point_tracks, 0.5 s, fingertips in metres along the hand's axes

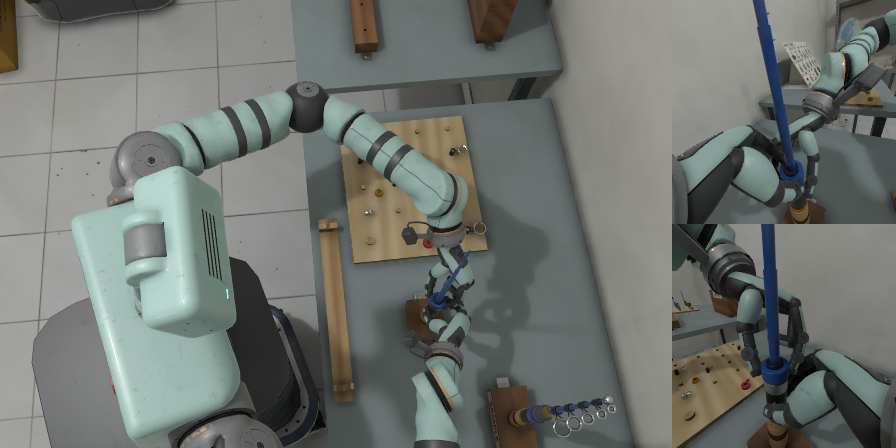R 185 154 1172, -33 -34 88, 88 -45 16, 19, tips 14 23 105, 18 55 105, 3 55 106. L 185 134 1132, -34 71 62, -80 -56 20, 13, tips 13 -21 104, 12 -57 105, 6 -37 55. Base. Camera 1305, 0 -34 -94
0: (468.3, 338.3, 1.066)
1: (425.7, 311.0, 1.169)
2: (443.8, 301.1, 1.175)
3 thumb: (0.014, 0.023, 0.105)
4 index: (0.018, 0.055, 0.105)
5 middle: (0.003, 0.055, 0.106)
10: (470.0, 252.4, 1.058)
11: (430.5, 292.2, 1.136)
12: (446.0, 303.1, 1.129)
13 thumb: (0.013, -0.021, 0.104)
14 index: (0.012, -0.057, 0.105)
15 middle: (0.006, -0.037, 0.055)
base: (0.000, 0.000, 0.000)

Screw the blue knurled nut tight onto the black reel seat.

0: (468.5, 338.9, 1.066)
1: (429.3, 309.6, 1.169)
2: (440.5, 303.5, 1.173)
3 thumb: (0.014, 0.033, 0.102)
4 index: (0.018, 0.049, 0.104)
5 middle: (0.004, 0.052, 0.105)
10: (482.4, 267.1, 1.049)
11: (433.0, 291.0, 1.136)
12: (441.9, 306.8, 1.126)
13 thumb: (0.014, -0.021, 0.104)
14 index: (0.012, -0.058, 0.105)
